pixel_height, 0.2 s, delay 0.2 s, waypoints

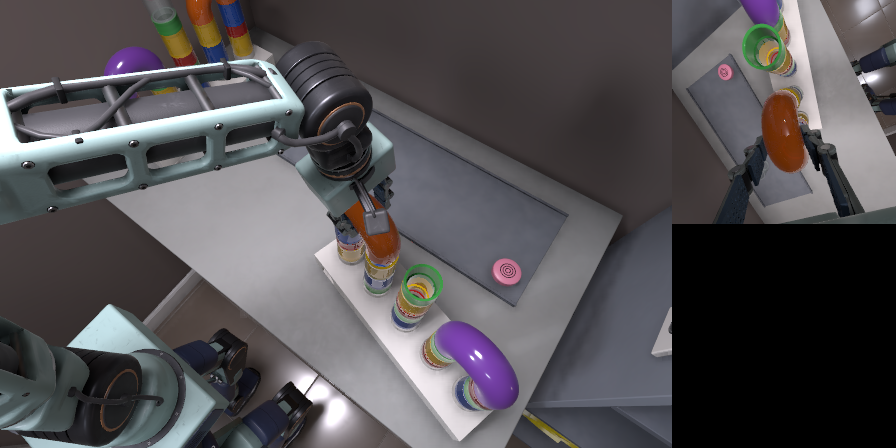R 18 525 269, 15 98 11, -78 19 -60, 53. Base. Camera 827, -4 90 43, 100 5 0

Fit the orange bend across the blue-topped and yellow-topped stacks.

R364213298501502499495 B500500500
